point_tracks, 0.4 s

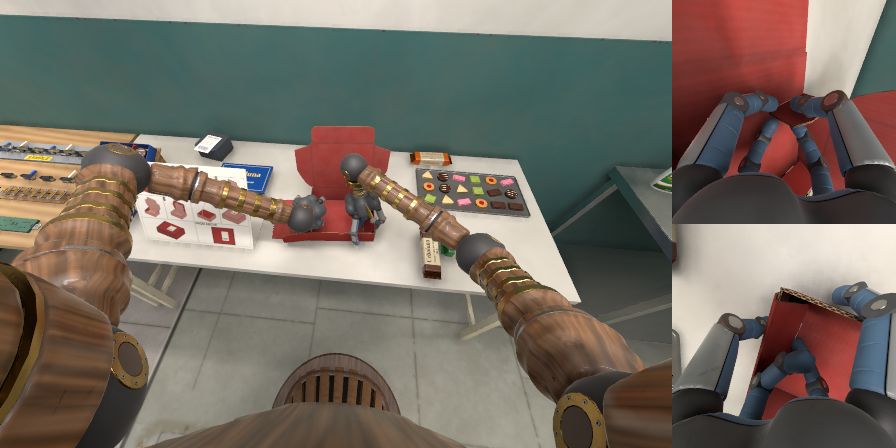R 122 -4 977, 25 59 77, -86 -24 46, 36, tips 0 -32 182, 92 4 178, 6 23 183, 26 0 114. L -97 -56 1010, 2 -14 99, -69 -72 -9, 32, tips 0 26 179, 25 0 179, 0 -26 179, -26 0 179. Base. Head 5 55. Camera 1682, 0 -57 -82
0: (361.4, 201.6, 0.885)
1: (373.2, 223.8, 0.964)
2: (360.1, 220.4, 0.990)
3: (0.000, -0.032, 0.182)
4: (0.092, 0.004, 0.178)
5: (0.006, 0.023, 0.183)
6: (0.026, 0.000, 0.114)
10: (306.9, 212.1, 0.892)
11: (306.4, 204.4, 1.008)
12: (315.4, 213.8, 1.013)
13: (0.000, 0.026, 0.179)
14: (0.025, 0.000, 0.179)
15: (0.000, -0.026, 0.179)
16: (-0.026, 0.000, 0.179)
base: (0.000, 0.000, 0.000)
head: (0.086, 0.961)

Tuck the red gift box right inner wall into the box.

0: (361.7, 202.1, 0.887)
1: (371.4, 223.8, 0.970)
2: (361.9, 221.3, 0.989)
3: (0.000, -0.026, 0.179)
4: (0.090, 0.003, 0.178)
5: (0.004, 0.018, 0.181)
10: (307.1, 204.6, 0.892)
11: (306.2, 204.5, 1.013)
12: (315.1, 213.8, 1.010)
14: (0.025, 0.000, 0.178)
head: (0.085, 0.961)
